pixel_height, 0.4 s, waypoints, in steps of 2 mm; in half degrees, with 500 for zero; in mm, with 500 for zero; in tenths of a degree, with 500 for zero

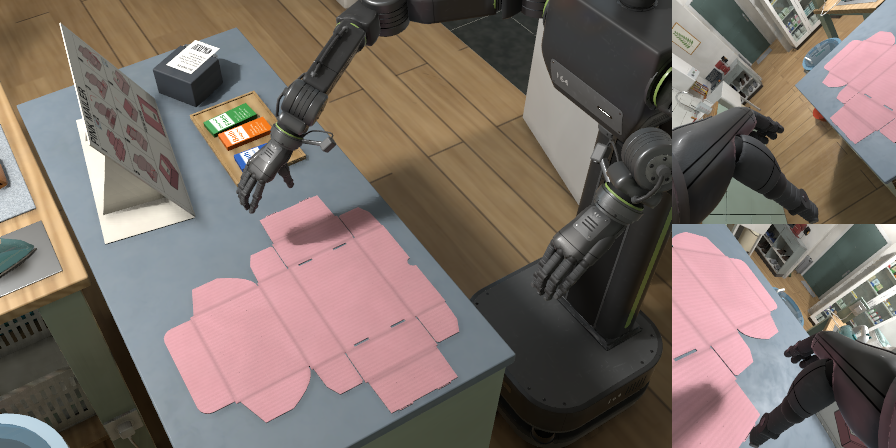R -182 1120 1076, -8 100 2, -75 -5 -66, 81, tips 13 -10 103, 18 89 104, 3 90 105, -11 90 102, -24 88 86. L 285 905 705, 0 100 0, 87 0 50, 81, tips 13 10 103, 18 -89 104, 3 -90 105, -11 -90 102, -24 -88 86. Base. Camera 2089, -4 75 66, 100 5 0

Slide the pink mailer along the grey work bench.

R275195480500509488500t500500500i500500500m500500500r500500500l500500500 L488306566501506500500 B500500500
